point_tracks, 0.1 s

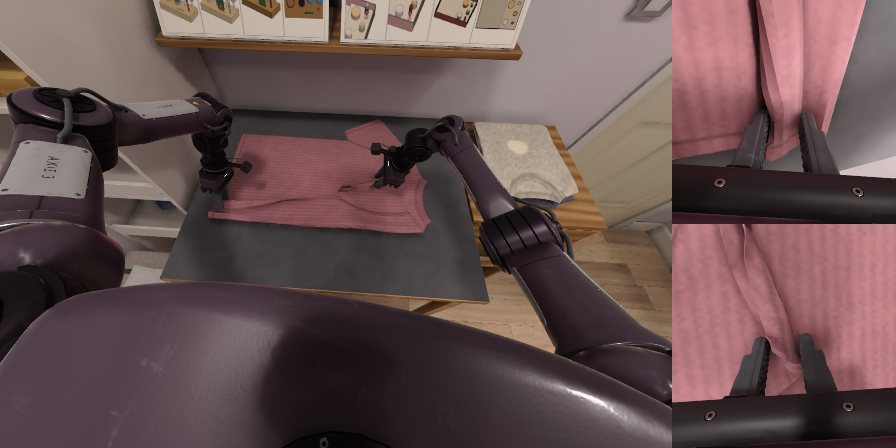R 141 -144 787, -32 26 91, 7 -95 30, 26. L -363 -69 757, -17 72 68, -9 67 -74, 26. Base. Head 11 62. Camera 661, 0 -47 -88
0: (397.6, 162.0, 0.678)
1: (377.3, 186.1, 0.781)
2: (377.6, 173.7, 0.794)
10: (215.2, 168.6, 0.675)
11: (218.3, 205.8, 0.740)
12: (224.8, 197.1, 0.774)
base: (0.000, 0.000, 0.000)
head: (0.198, 1.081)

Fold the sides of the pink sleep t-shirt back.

0: (397.5, 160.8, 0.679)
1: (377.2, 185.6, 0.781)
2: (377.5, 172.1, 0.796)
10: (215.6, 167.7, 0.678)
11: (218.5, 205.3, 0.740)
12: (225.5, 195.8, 0.777)
